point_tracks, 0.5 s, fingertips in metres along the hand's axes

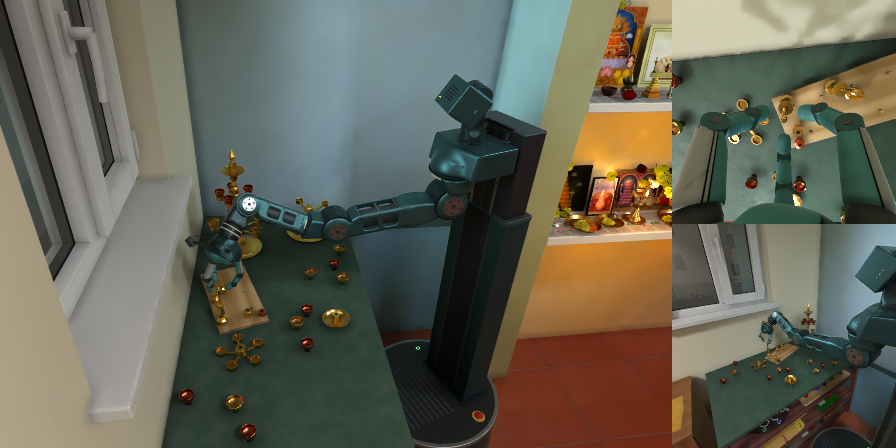R -334 168 1366, -25 86 44, 43 -31 85, 39, tips 0 -28 152, 24 14 152, -24 14 152. Base. Camera 1019, 3 -86 -51
0: (223.3, 246.8, 1.313)
1: (210.5, 286.7, 1.341)
2: (223.7, 278.1, 1.390)
3 thumb: (0.000, -0.028, 0.152)
4 index: (0.024, 0.014, 0.152)
5 middle: (-0.024, 0.014, 0.152)
base: (0.000, 0.000, 0.000)

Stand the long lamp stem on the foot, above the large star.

0: (225.6, 268.7, 1.351)
1: (213.3, 306.9, 1.380)
2: (225.6, 298.2, 1.427)
3 thumb: (0.000, -0.026, 0.152)
4 index: (0.022, 0.013, 0.152)
5 middle: (-0.022, 0.013, 0.152)
